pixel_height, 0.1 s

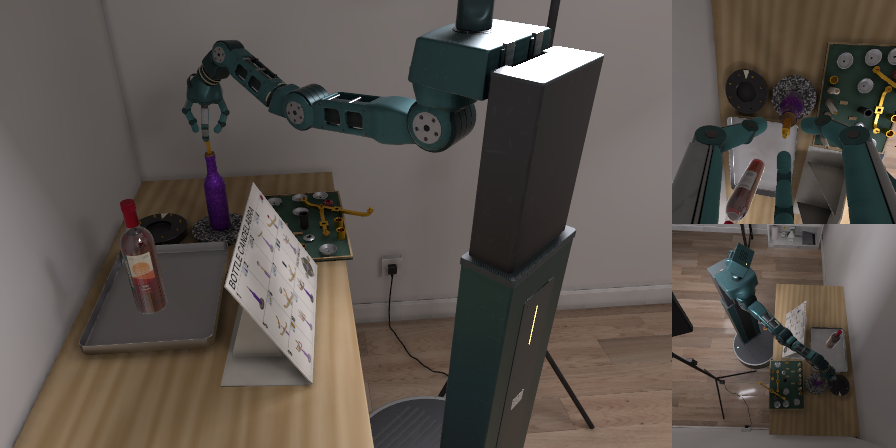R -366 574 1436, -13 99 10, 92 16 -35, 46, tips 0 -32 153, 27 16 152, -27 16 152. Base. Camera 901, -1 52 85, 100 2 0

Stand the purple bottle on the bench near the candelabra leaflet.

R207142291500499500499t500500500i500500500m500500500
